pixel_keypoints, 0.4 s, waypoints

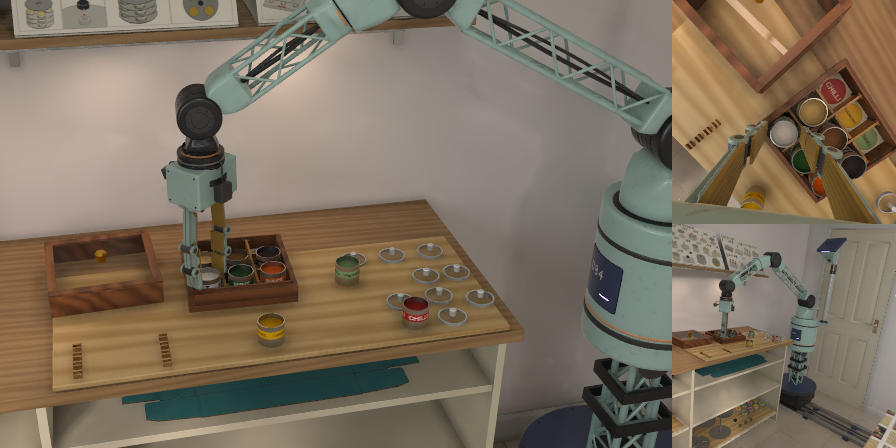R -261 90 1898, -2 88 47, 53 -39 75, 65. Camera 1066, 2 -88 -47

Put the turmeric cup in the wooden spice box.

R376467480366561480392534481
